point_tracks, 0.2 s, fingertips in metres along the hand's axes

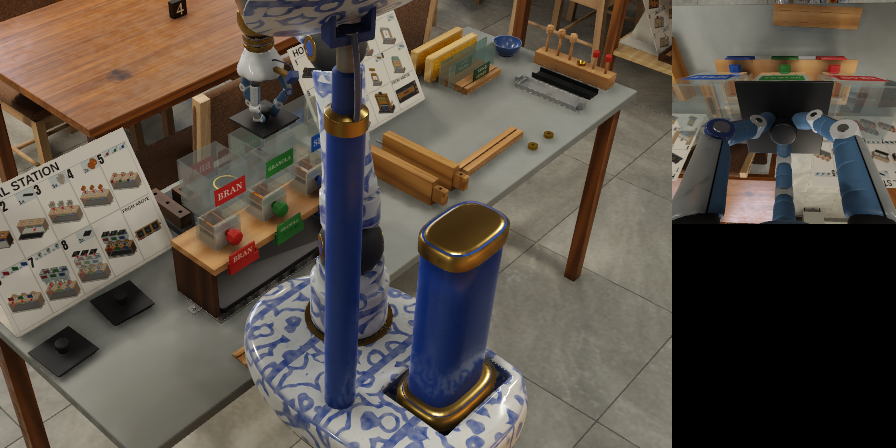R -146 -226 1789, 1 77 64, -96 19 -22, 23, tips 0 -20 145, 16 10 145, -17 10 145. Base. Camera 1342, 1 -79 -62
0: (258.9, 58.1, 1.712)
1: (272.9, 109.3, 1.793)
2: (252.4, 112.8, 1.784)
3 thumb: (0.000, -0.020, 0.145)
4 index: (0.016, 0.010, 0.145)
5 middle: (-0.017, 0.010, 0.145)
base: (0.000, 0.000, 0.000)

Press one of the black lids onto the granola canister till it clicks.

0: (259.6, 61.2, 1.720)
1: (270.1, 112.3, 1.800)
2: (256.8, 114.6, 1.794)
3 thumb: (0.000, 0.001, 0.135)
4 index: (-0.008, -0.006, 0.128)
5 middle: (0.009, -0.004, 0.129)
